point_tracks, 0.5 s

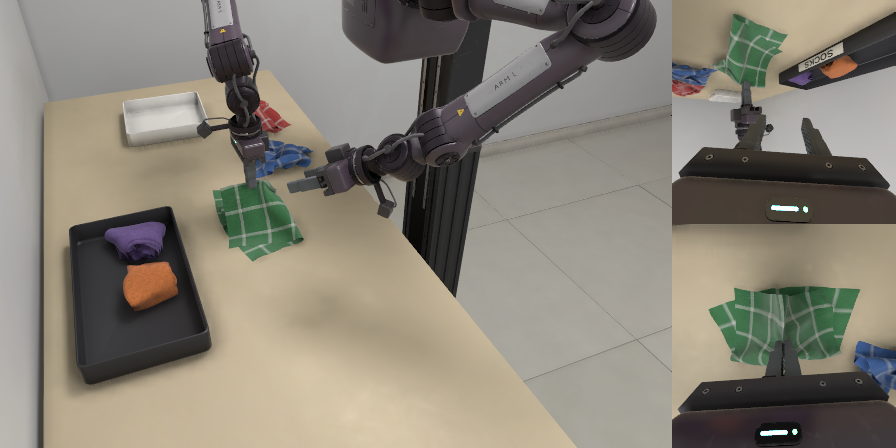R -192 -96 1306, 0 80 60, -40 -55 74, 2. L -61 -81 1079, -82 14 56, -47 42 -78, 51. Base. Camera 803, 0 -80 -60
0: (245.2, 133.0, 1.235)
1: (251.5, 183.0, 1.298)
2: (248.6, 178.2, 1.314)
10: (355.9, 167.2, 1.012)
11: (292.2, 186.7, 1.051)
12: (311.6, 173.1, 1.107)
base: (0.000, 0.000, 0.000)

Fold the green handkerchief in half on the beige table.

0: (236.9, 111.0, 1.201)
1: (243.9, 163.6, 1.265)
2: (241.0, 158.7, 1.281)
10: (355.9, 167.2, 1.012)
11: (292.2, 186.8, 1.052)
12: (311.6, 173.1, 1.107)
